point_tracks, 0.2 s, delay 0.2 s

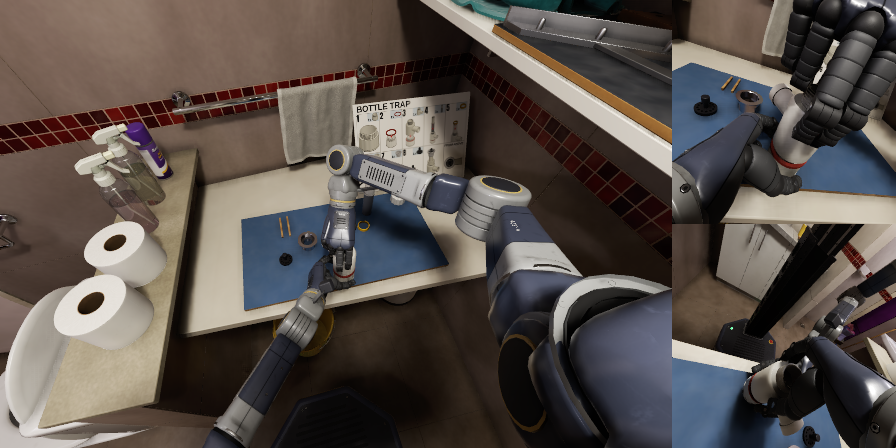R 23 77 690, -1 62 79, -11 78 -62, 52, tips 15 13 125, 24 79 125, 6 80 125, -10 42 56, -22 41 51. L 23 134 759, 73 2 68, 48 69 -54, 60, tips 15 -9 125, 24 -83 125, 6 -85 125, -10 -40 66, -21 -39 59. Base. Head -14 52. Camera 1520, 0 -61 -79
0: (345.7, 224.4, 0.595)
1: (345.1, 241.7, 0.712)
2: (342.5, 265.6, 0.668)
3: (0.015, 0.013, 0.125)
4: (0.024, 0.079, 0.125)
5: (0.006, 0.080, 0.125)
6: (-0.010, 0.042, 0.056)
7: (-0.022, 0.041, 0.051)
10: (309.0, 275.4, 0.677)
11: (350.4, 282.0, 0.737)
12: (336.3, 259.7, 0.780)
13: (0.015, -0.009, 0.125)
14: (0.024, -0.083, 0.125)
15: (0.006, -0.085, 0.125)
16: (-0.010, -0.040, 0.066)
17: (-0.021, -0.039, 0.059)
base: (0.000, 0.000, 0.000)
head: (-0.246, 0.908)

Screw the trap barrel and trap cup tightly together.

0: (345.9, 224.2, 0.595)
1: (344.7, 243.7, 0.707)
2: (342.7, 262.8, 0.672)
3: (0.018, 0.049, 0.115)
4: (0.022, 0.060, 0.122)
5: (0.006, 0.060, 0.120)
7: (-0.021, 0.041, 0.051)
10: (308.5, 274.9, 0.678)
11: (349.3, 280.6, 0.740)
12: (336.3, 260.0, 0.780)
13: (0.015, -0.014, 0.124)
head: (-0.243, 0.908)
